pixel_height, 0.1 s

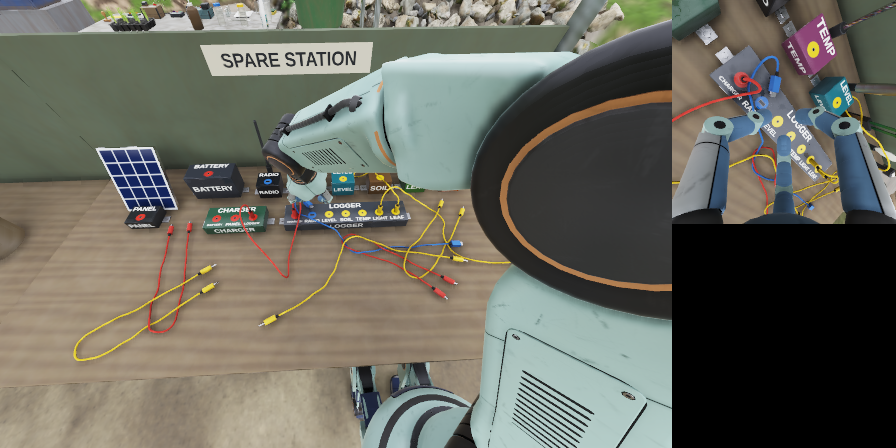R -63 448 423, 3 90 44, 87 -24 43, 32, tips 0 -24 146, 21 12 147, -21 12 147. Base. Head -3 54. Camera 582, 0 81 58, 100 0 0

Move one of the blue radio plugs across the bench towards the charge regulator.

R312191131488526517501t500500500i500500499m500500500 B500500500 E500499
